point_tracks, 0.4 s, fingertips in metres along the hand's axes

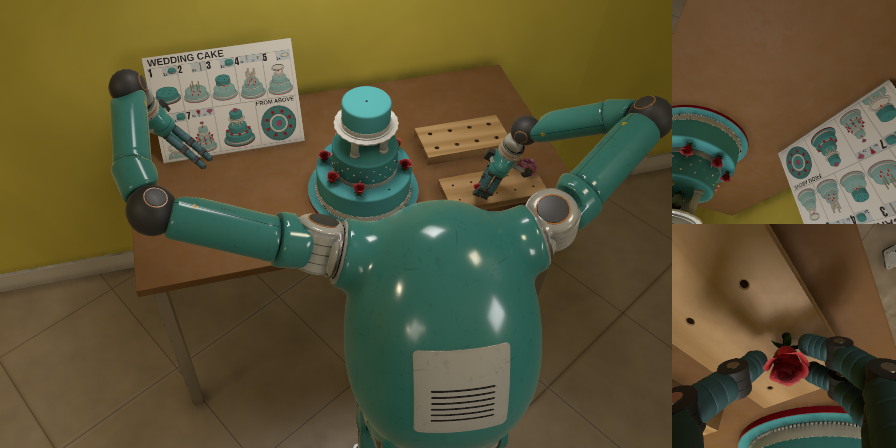R 395 -100 1832, -29 55 79, -28 73 -62, 23, tips 0 -21 145, 12 18 147, -12 21 147. L -373 -184 1583, 22 40 89, -79 -46 40, 126, tips 0 102 126, 12 -101 129, -12 -102 128. Base. Camera 2104, 0 -65 -76
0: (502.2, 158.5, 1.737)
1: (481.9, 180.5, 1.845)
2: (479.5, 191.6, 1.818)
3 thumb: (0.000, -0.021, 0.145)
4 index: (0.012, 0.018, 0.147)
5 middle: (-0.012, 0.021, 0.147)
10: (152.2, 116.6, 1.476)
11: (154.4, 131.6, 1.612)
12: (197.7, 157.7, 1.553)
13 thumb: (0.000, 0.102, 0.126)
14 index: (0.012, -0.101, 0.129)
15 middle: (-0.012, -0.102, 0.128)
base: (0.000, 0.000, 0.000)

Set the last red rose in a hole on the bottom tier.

0: (495.6, 149.5, 1.706)
1: (475.3, 174.1, 1.809)
2: (473.2, 181.2, 1.792)
3 thumb: (0.000, -0.015, 0.144)
4 index: (0.012, 0.014, 0.145)
5 middle: (-0.012, 0.015, 0.145)
10: (152.3, 116.6, 1.476)
11: (154.5, 131.7, 1.612)
12: (197.8, 157.8, 1.553)
13 thumb: (0.000, 0.102, 0.125)
14 index: (0.012, -0.103, 0.129)
15 middle: (-0.012, -0.102, 0.129)
